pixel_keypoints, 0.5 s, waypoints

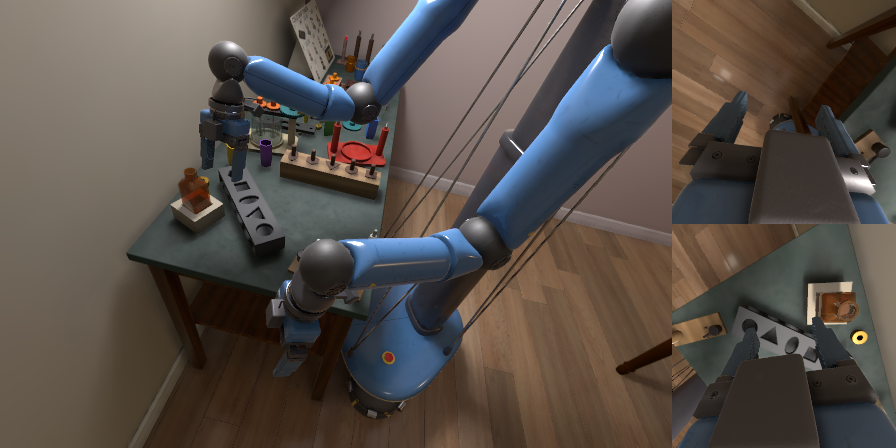R -258 -124 741, -23 85 48, -89 -38 24, 72. L -101 209 584, -39 68 62, -21 -72 66, 94. Base. Camera 1439, 15 -69 -71

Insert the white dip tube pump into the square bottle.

R477370492482457462455449436 L465620500 B500500500
